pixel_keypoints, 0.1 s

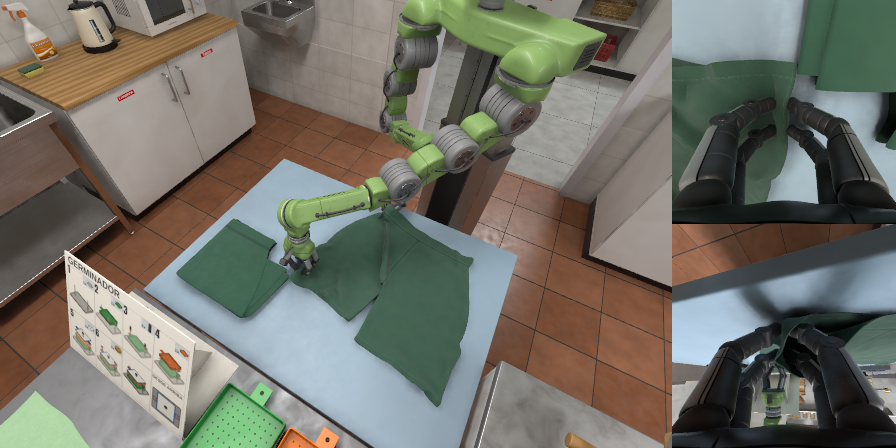R 191 -56 1231, -47 84 27, 71 54 -44, 0, tips 18 -8 148, 18 6 148, -18 6 148, -18 -9 148. L -110 133 1091, -1 64 77, -86 -39 32, 10, tips 19 9 148, 18 -17 148, -18 -16 147, -18 11 149. Base. Camera 1764, 1 -64 -77

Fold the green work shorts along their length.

R568433500549474500553478500t501533478i500456466m500456466r500544468 L462528502463559501468563504t500489495i500516494m500516494r500483492 B500500500
